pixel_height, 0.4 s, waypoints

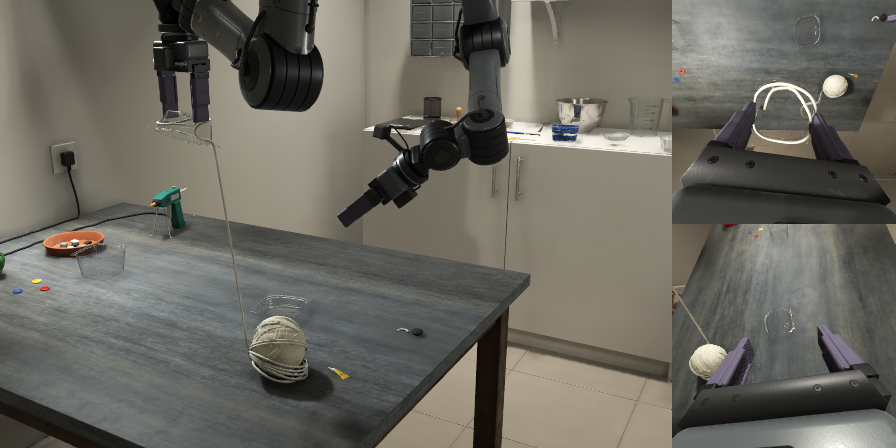R 32 370 1315, -70 64 30, 39 0 92, 88. L -267 175 1272, 0 100 0, 75 0 -66, 75. Base. Camera 592, 0 29 96, 100 2 0

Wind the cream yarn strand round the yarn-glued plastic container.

R355210223 L184112418500500500498
